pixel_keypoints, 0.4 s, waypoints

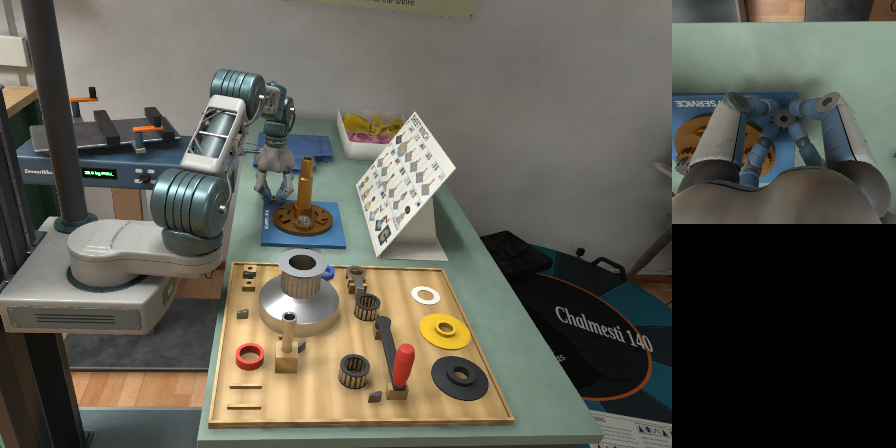R -180 -81 1455, -10 86 50, 64 -33 70, 26, tips 0 -23 157, 23 0 157, 0 22 157, -23 0 157. Base. Camera 1550, 10 -86 -50

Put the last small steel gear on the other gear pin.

R453380487446440491454436484t500509496i482500491m500483492r518500492 B500500500
